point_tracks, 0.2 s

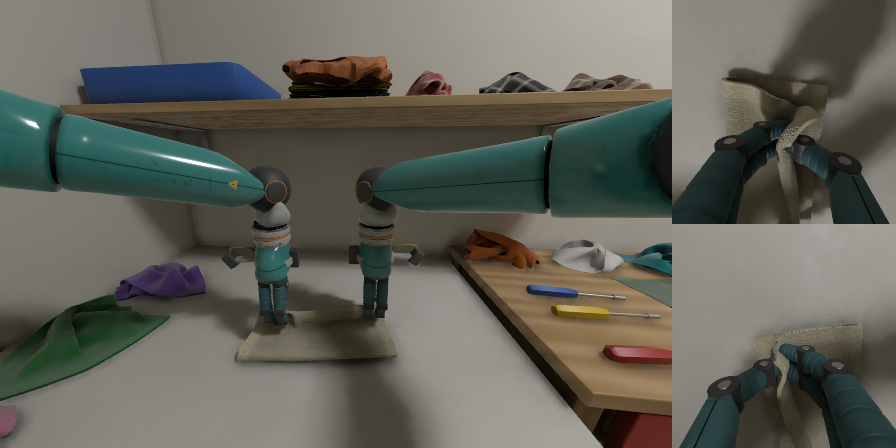R 71 165 437, 2 94 34, -5 34 -94, 0, tips 0 -6 145, 12 3 147, -12 4 147. L -105 168 418, 0 95 32, -1 -32 95, 0, tips 0 7 145, 12 -3 146, -12 -6 147. Base. Head 3 17. Camera 1084, 0 -96 -30
0: (373.9, 252.3, 0.397)
1: (370.7, 304.0, 0.446)
2: (371.8, 311.1, 0.428)
3: (0.000, -0.006, 0.145)
4: (0.012, 0.003, 0.147)
5: (-0.012, 0.004, 0.147)
10: (272.9, 255.0, 0.379)
11: (279.8, 309.4, 0.427)
12: (277.4, 316.9, 0.408)
13: (0.000, 0.007, 0.145)
14: (0.012, -0.003, 0.146)
15: (-0.012, -0.006, 0.147)
base: (0.000, 0.000, 0.000)
head: (0.052, 0.300)

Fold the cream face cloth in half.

0: (372.9, 252.6, 0.397)
1: (370.0, 304.4, 0.446)
2: (371.0, 311.5, 0.428)
3: (0.000, 0.026, 0.123)
4: (0.012, -0.025, 0.130)
5: (-0.012, -0.022, 0.130)
10: (270.8, 255.6, 0.378)
11: (277.7, 309.9, 0.427)
12: (275.2, 317.6, 0.407)
13: (0.000, -0.027, 0.122)
14: (0.012, 0.023, 0.130)
15: (-0.012, 0.021, 0.131)
head: (0.054, 0.301)
